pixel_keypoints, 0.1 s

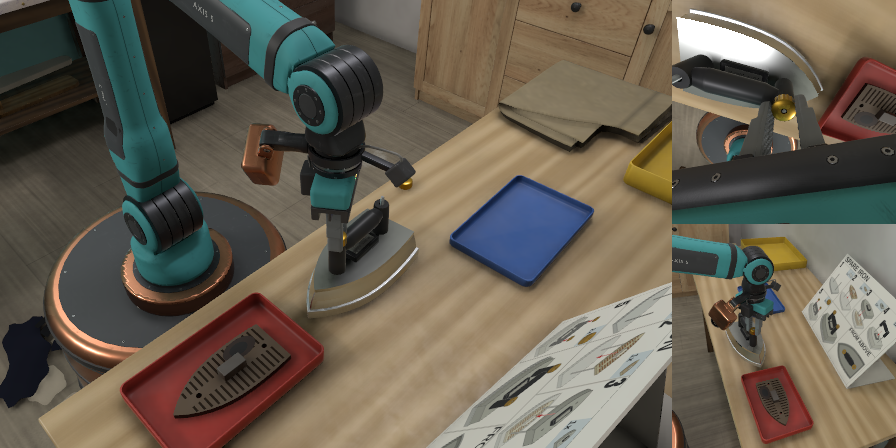R 2 15 799, 1 74 67, -17 67 -73, 24. Camera 668, -1 -74 -68

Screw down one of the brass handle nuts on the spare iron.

R499410500506505493494525508
